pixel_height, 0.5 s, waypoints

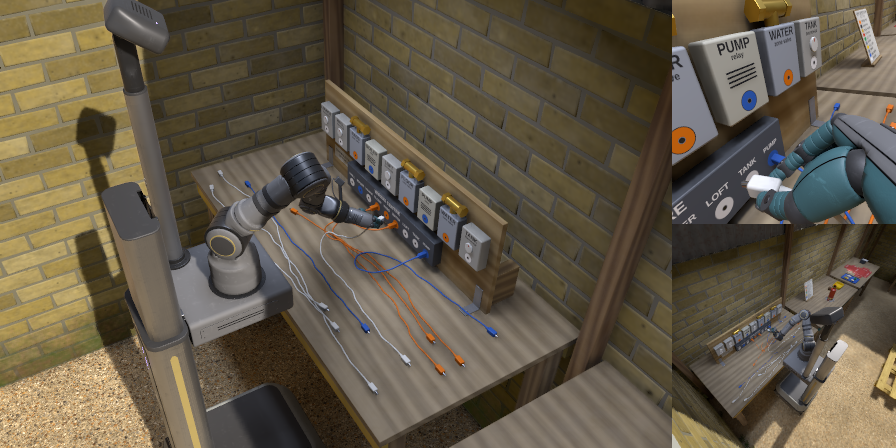R 110 1164 1449, 58 59 56, 70 0 -72, 3, tips 13 27 105, 14 48 106, 5 37 53. Base. Camera 1318, -1 63 78, 100 1 0

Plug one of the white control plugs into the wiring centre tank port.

R398239091499525500497t501513496i501489496m500500500 B500500500
